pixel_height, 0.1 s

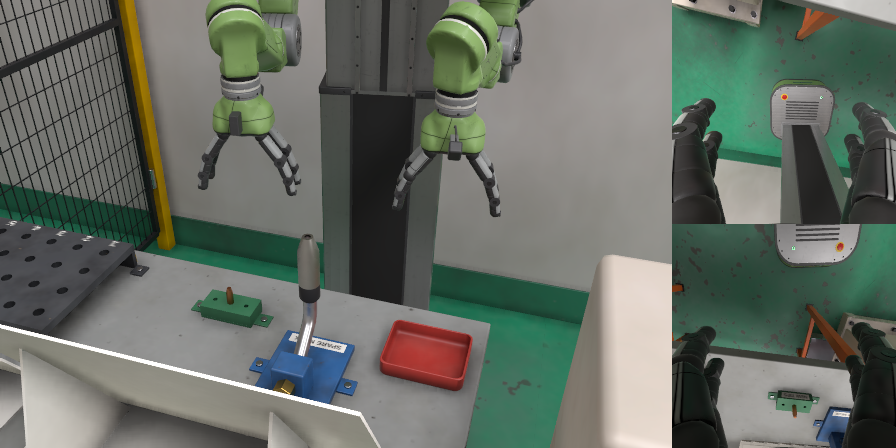R -146 512 938, 0 100 0, 99 0 -15, 126, tips 18 -74 147, 18 74 147, -18 74 147, -18 -74 147. L 168 512 870, 0 100 0, -99 0 15, 126, tips 18 74 147, 18 -74 147, -18 -74 147, -18 74 147. Base. Camera 627, 0 54 84, 100 1 0

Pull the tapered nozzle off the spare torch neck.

R247166138500500500500 L447186138500500500500
